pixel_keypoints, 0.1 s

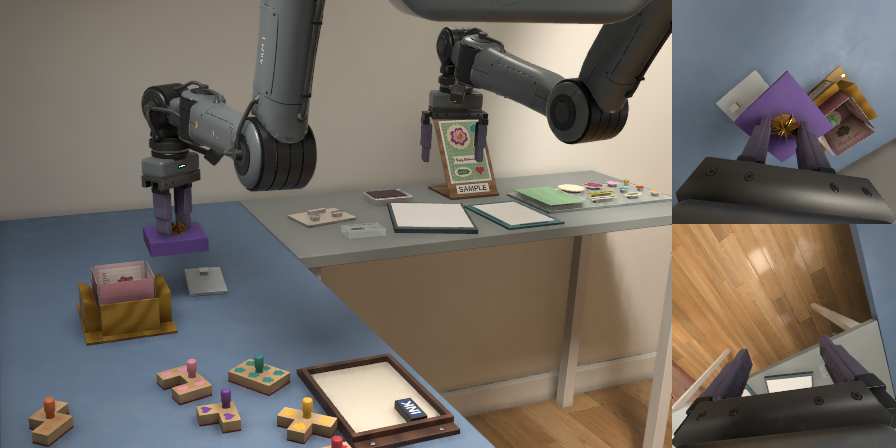R 227 -135 1564, -2 96 29, -100 0 -7, 94. L -285 0 1406, -1 95 30, -53 24 -81, 37. Base. Camera 561, 2 -96 -29

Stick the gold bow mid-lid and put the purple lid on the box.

R618304500 L312407474305514475326503473 B500500500
